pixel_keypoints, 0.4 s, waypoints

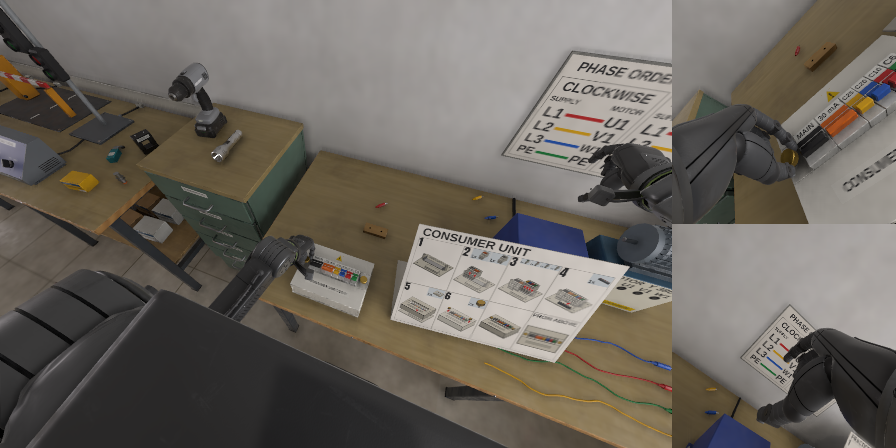R 452 -82 439, 17 15 97, 33 -94 9, 42, tips 13 2 104, 13 77 105, 5 37 63, -8 34 56, -18 33 50. L -86 100 718, 0 57 82, -37 76 -53, 4, tips 6 -27 105, 21 -48 106, 6 -38 58, -8 -34 53, -18 -34 47. Base. Head 22 55. Camera 1506, 0 -57 -82

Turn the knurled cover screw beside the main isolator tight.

R827385501747452501755409500t500501500m500500500r500500500l500500500 L464516502467557498473543505t493501500i506498500m500500499r500500500l500500499 B501499501 E501500
